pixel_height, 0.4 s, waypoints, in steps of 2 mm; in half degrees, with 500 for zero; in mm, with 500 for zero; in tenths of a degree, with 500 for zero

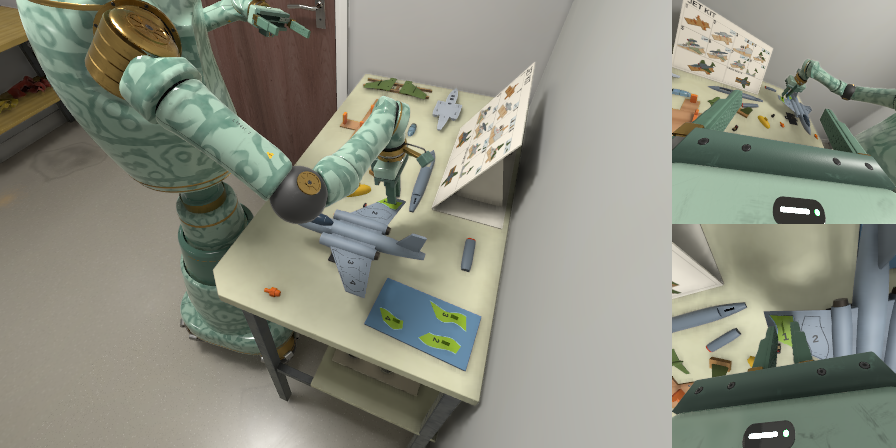R 129 632 648, 14 99 -6, -40 0 -92, 19. L -132 412 1074, 70 12 -70, -63 -35 -69, 110. Base. Camera 1540, -1 75 66, 100 2 0

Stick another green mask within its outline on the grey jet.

R410210483496503491521 L290031564 B500500500
